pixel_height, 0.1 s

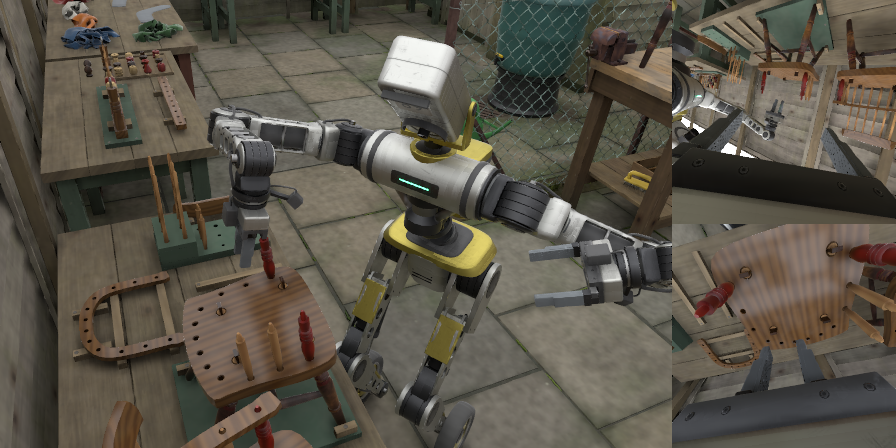R -163 673 827, -17 98 -7, 38 -1 -92, 34. L 370 615 714, -92 34 20, -21 0 -98, 110. Base. Camera 1089, 2 58 81, 100 -3 0

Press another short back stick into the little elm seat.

R233235417501500500500 L538276474500500500500
